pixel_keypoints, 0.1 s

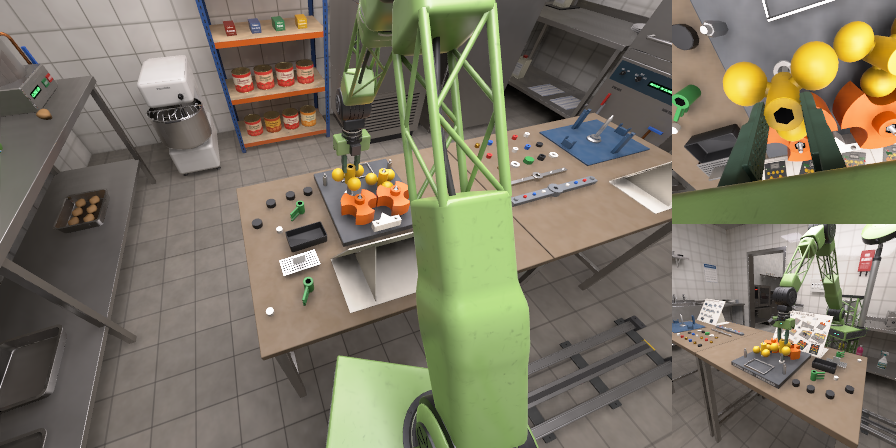R 50 -189 974, 0 64 76, 95 -24 20, 33. Base. Camera 772, 0 -64 -77

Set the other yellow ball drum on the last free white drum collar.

R514378508510423511516421505 B500500500
